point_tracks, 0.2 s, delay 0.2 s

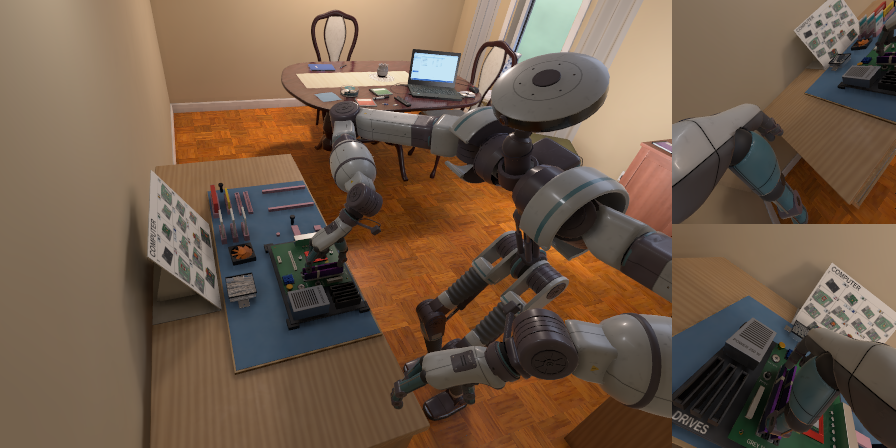R -36 133 1201, -9 78 62, -94 15 -32, 57, tips 21 5 152, 21 111 154, 9 54 93. L 194 339 744, -8 78 62, 100 7 4, 119, tips 22 14 152, 30 -130 154, 6 -130 154. Base. Camera 949, 9 -77 -63
0: (326.6, 235.9, 1.127)
1: (335.2, 262.3, 1.214)
2: (312.4, 266.7, 1.189)
3: (0.021, 0.005, 0.152)
4: (0.021, 0.111, 0.154)
5: (0.009, 0.054, 0.093)
10: (449.4, 361.2, 0.669)
11: (467.6, 396.1, 0.747)
12: (398.4, 392.8, 0.741)
13: (0.022, 0.014, 0.152)
14: (0.030, -0.130, 0.154)
15: (0.006, -0.130, 0.154)
base: (0.000, 0.000, 0.000)

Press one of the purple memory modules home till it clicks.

0: (326.5, 235.1, 1.123)
1: (335.4, 261.2, 1.211)
2: (312.4, 265.8, 1.187)
3: (0.021, 0.005, 0.153)
4: (0.021, 0.111, 0.155)
10: (448.4, 361.3, 0.669)
11: (466.7, 396.2, 0.747)
12: (397.5, 393.0, 0.741)
